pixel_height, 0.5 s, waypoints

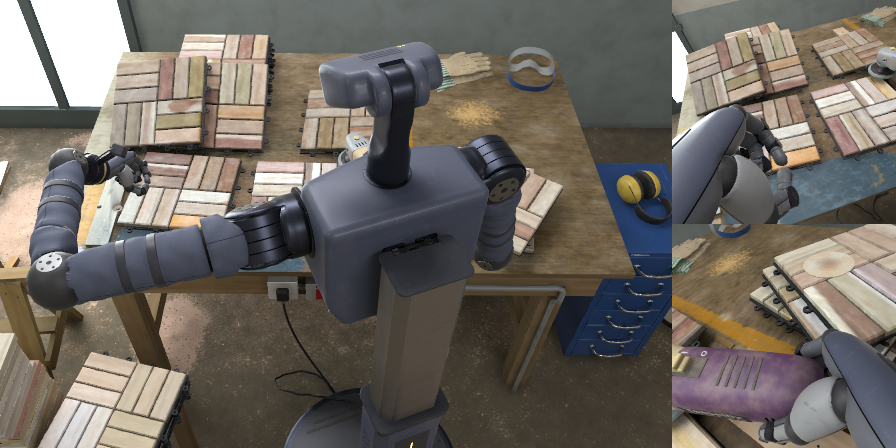R 137 1288 1259, -27 73 63, 95 11 28, 40, tips 13 11 127, 19 73 125, 3 59 126, -12 58 122, -27 60 109. L -417 1057 1042, 47 88 1, 2 0 -100, 0, tips 18 -37 106, 19 -56 108, 6 -44 74, -10 -40 66, -21 -39 60. Base. Camera 1380, 0 75 66, 100 -1 0

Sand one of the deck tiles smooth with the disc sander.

R382189097505500502485t506523499i501481495m501488495l499500500 L147187323500500500500t500500500i500500500m500500500r500501500l500500500 B500500500
